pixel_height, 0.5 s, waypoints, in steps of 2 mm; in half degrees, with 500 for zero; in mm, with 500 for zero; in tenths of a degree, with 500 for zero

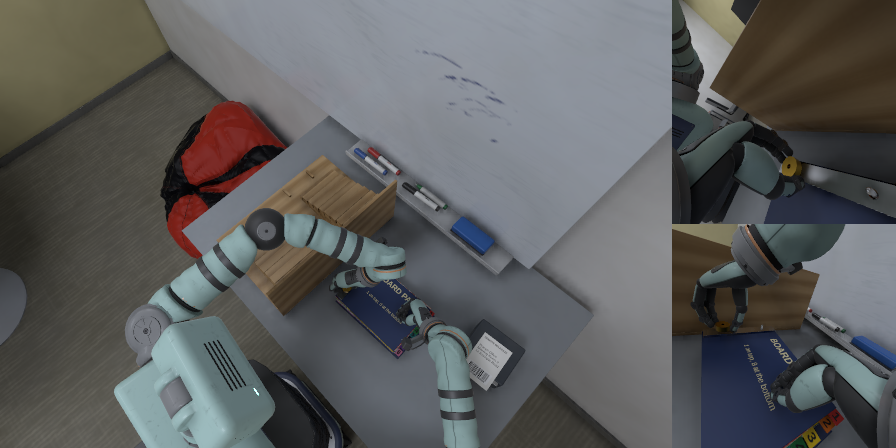R 88 1057 261, -49 87 6, 11 -1 99, 0, tips 13 35 104, 18 43 105, 4 38 101. L -50 1046 338, -4 100 0, 99 4 12, 27, tips 13 -20 105, 20 -59 105, 6 -59 105. Base. Camera 1872, -7 89 45, 100 8 0

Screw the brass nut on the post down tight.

R400316404499500500500t500503499i499497499m499503503 L346286413500447501479t500497500i500504500m500504500 B500500500
